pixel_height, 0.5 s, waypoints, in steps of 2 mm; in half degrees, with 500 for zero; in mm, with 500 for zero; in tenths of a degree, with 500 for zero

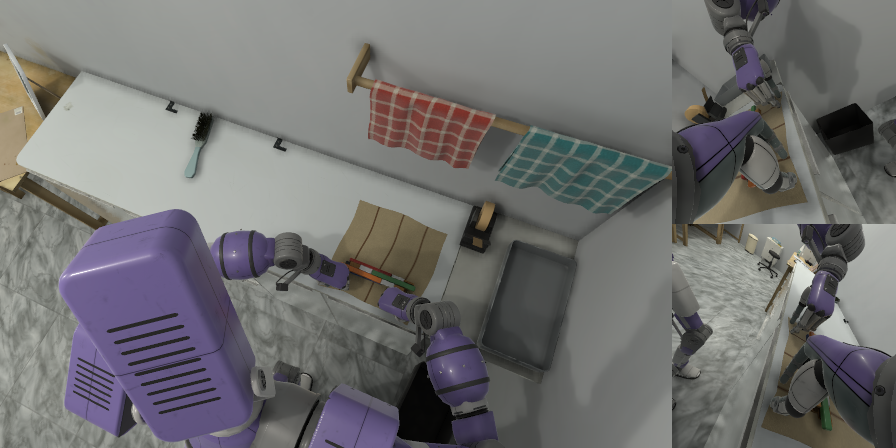R 53 1153 191, 2 100 -1, -82 2 57, 13, tips 15 26 125, 15 65 126, 6 43 74, -10 41 66. L -99 1153 266, -2 100 1, -97 -2 25, 13, tips 15 -27 124, 15 -67 125, 6 -43 74, -10 -40 66. Base. Camera 1965, -8 93 36, 100 8 0

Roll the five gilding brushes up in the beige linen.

R389311405499500499487t500509500i502486500m501500500r500500501 L336285404500500501487t500491500i501510500m500500501r500500500 B500500500
